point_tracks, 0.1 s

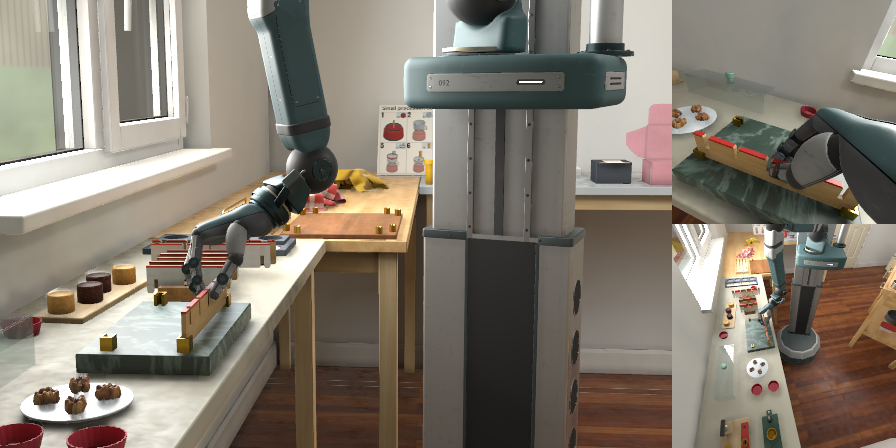R -175 90 1230, -13 91 -39, -99 -9 12, 1, tips 15 39 124, 20 55 125, 4 56 125. Base. Camera 356, -1 -99 -16
0: (223.6, 209.4, 1.277)
1: (215.6, 288.9, 1.229)
2: (200.8, 287.4, 1.231)
3: (0.015, 0.039, 0.124)
4: (0.020, 0.055, 0.125)
5: (0.004, 0.056, 0.125)
base: (0.000, 0.000, 0.000)

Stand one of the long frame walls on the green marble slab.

0: (223.6, 213.0, 1.278)
1: (215.5, 292.5, 1.230)
2: (201.1, 291.1, 1.232)
3: (0.017, 0.054, 0.118)
4: (0.020, 0.043, 0.120)
5: (0.004, 0.050, 0.123)
